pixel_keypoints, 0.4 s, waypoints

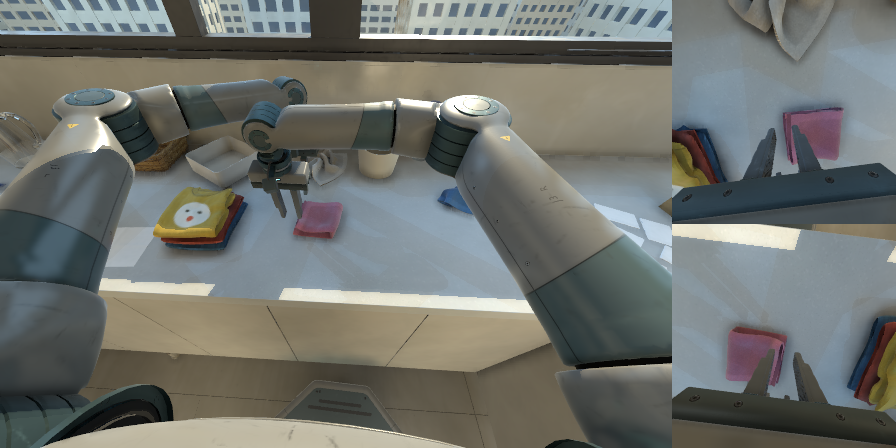R -124 -32 628, 2 56 83, -100 -6 6, 34. L -114 -107 697, -1 77 64, 100 6 -6, 30. Base. Head 6 48. Camera 526, 0 -67 -74

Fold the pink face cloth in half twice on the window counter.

R443439513470483500447485514 L467398509 B500500500
